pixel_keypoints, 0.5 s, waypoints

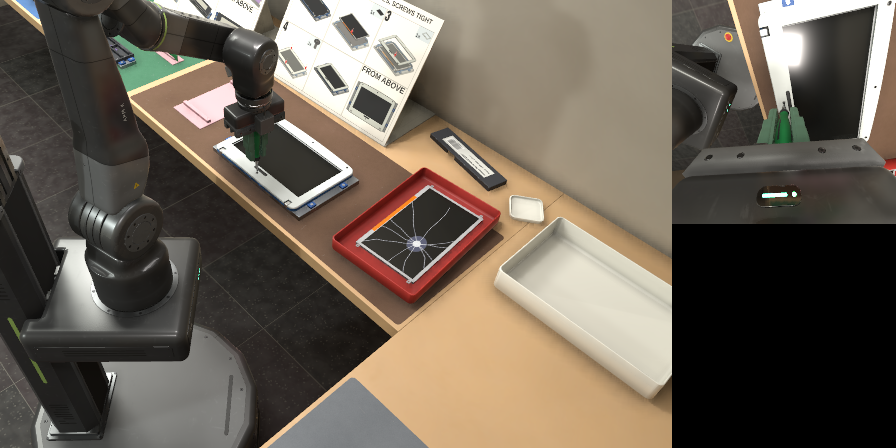R -163 -147 1261, -7 68 73, 78 -42 46, 17. Base. Camera 900, 5 -69 -72

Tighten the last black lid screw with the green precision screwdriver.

R418319500420396501419386498 B500500500
